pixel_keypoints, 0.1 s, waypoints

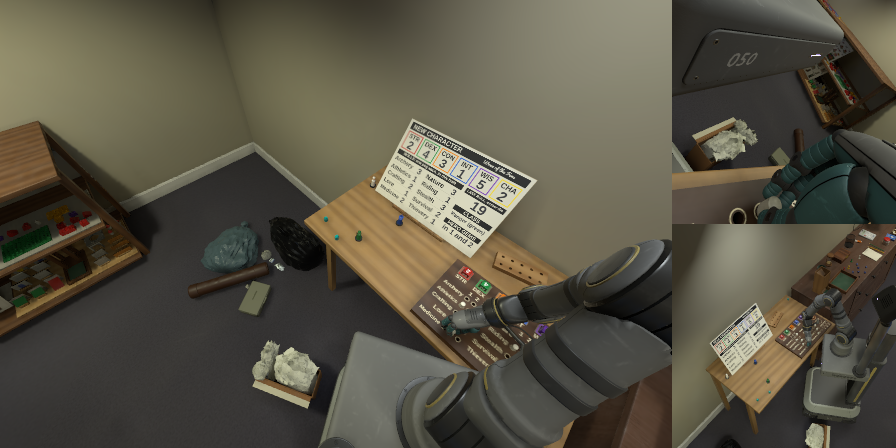R 306 278 656, 1 63 78, -99 -10 9, 7, tips 12 30 105, 20 49 106, 5 49 105. Base. Camera 1483, 0 -61 -80

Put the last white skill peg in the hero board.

R635635507622660506609657507t500499500i500501500m500501500 B501500500
